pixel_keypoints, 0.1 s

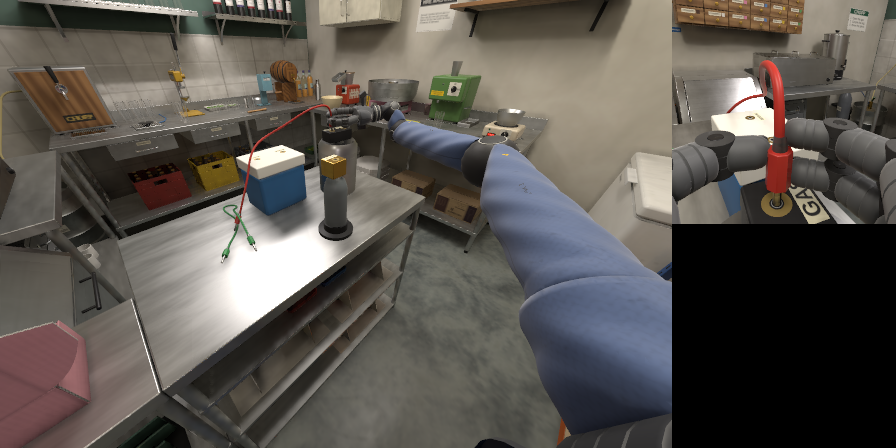R -32 -397 860, -97 20 -14, -24 -59 77, 8, tips 0 -20 158, 15 8 159, -15 13 160. Base. Camera 1342, 0 -80 -60

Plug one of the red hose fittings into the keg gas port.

R520342507491350512490348502t500519490i500487492m500483492 B500500500
